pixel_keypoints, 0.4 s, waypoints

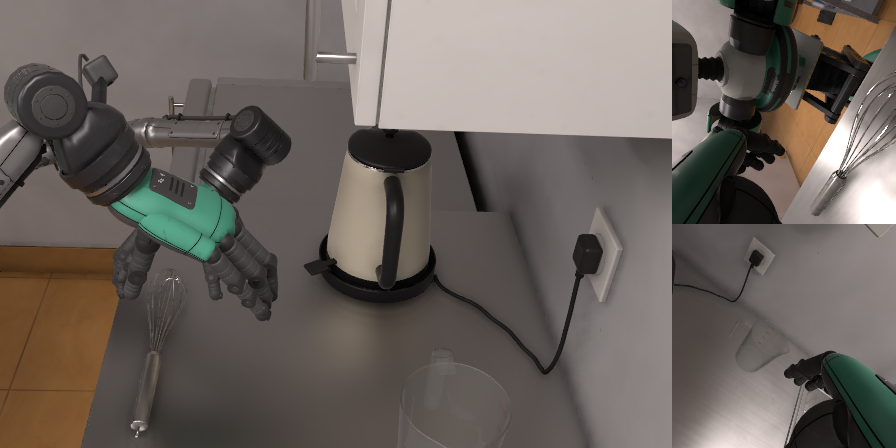R -125 59 759, -6 80 59, 100 3 7, 96, tips 15 -12 123, 21 106 124, 4 106 125, -13 107 122, -28 104 102. L -207 81 1054, -5 100 0, 100 5 5, 96, tips 15 9 124, 21 -103 125, 4 -103 126, -13 -101 122, -28 -100 105. Camera 821, 6 -80 -59

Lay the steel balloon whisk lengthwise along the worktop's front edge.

R356429499297592500426597500 L342448500383593500291587501t500503500i500497500m500497500r500494499l500496498
